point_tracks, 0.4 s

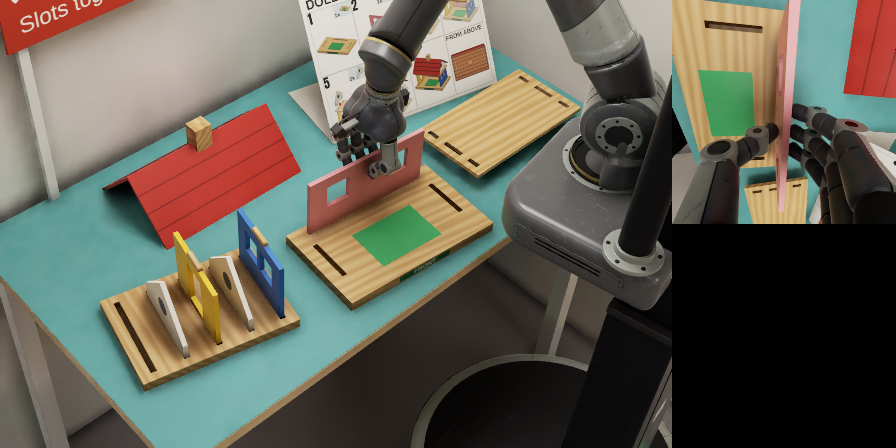R 58 -114 1941, -11 62 78, -59 -67 45, 11, tips 0 -19 175, 30 15 178, 0 15 178, -30 15 178. Camera 1443, 3 -70 -72
0: (375.7, 115.4, 1.847)
1: (371.8, 166.3, 1.934)
2: (361.6, 155.4, 1.948)
3: (0.000, -0.019, 0.175)
4: (0.030, 0.015, 0.178)
5: (0.000, 0.015, 0.178)
6: (-0.030, 0.015, 0.178)

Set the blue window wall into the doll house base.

0: (376.1, 95.9, 1.812)
1: (373.8, 150.5, 1.896)
2: (360.0, 135.5, 1.915)
3: (0.000, -0.023, 0.175)
4: (0.030, 0.022, 0.178)
5: (0.000, 0.022, 0.178)
6: (-0.030, 0.022, 0.178)
